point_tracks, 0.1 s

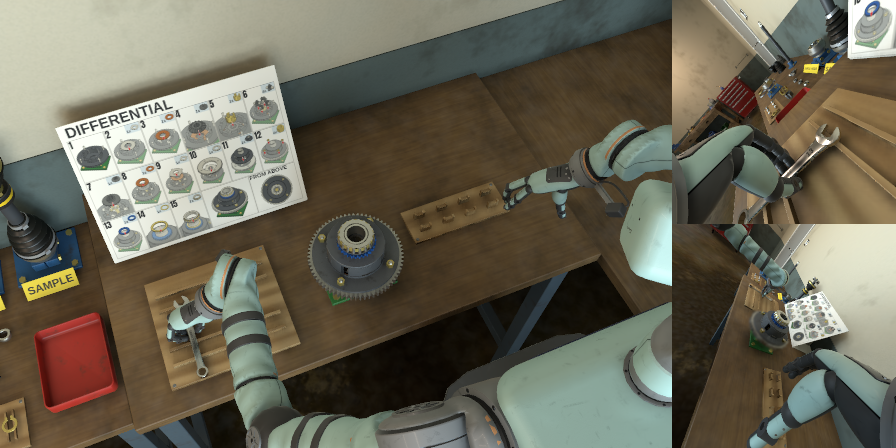R 348 -28 1142, 1 52 85, -97 -20 13, 81, tips 13 -8 104, 18 86 105, 4 86 105. L -277 203 1238, -6 53 85, 93 -28 24, 14, tips 13 -25 105, 17 -51 105, 4 -52 105. Base. Camera 1180, -1 -52 -85
0: (552.9, 166.4, 1.040)
1: (563.4, 212.8, 1.136)
2: (505.2, 201.7, 1.149)
3: (0.013, -0.008, 0.104)
4: (0.018, 0.086, 0.105)
5: (0.004, 0.086, 0.105)
10: (179.8, 303.4, 1.136)
11: (197.5, 327.3, 1.242)
12: (180.1, 333.0, 1.233)
13: (0.013, -0.025, 0.105)
14: (0.017, -0.051, 0.105)
15: (0.004, -0.052, 0.105)
base: (0.000, 0.000, 0.000)

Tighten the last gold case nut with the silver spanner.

0: (553.0, 166.4, 1.040)
1: (563.3, 212.8, 1.136)
2: (505.4, 201.8, 1.149)
3: (0.013, -0.007, 0.105)
5: (0.004, 0.087, 0.105)
10: (179.8, 303.4, 1.136)
11: (194.0, 328.4, 1.240)
12: (183.6, 331.9, 1.235)
13: (0.013, -0.028, 0.105)
14: (0.017, -0.050, 0.105)
15: (0.004, -0.050, 0.105)
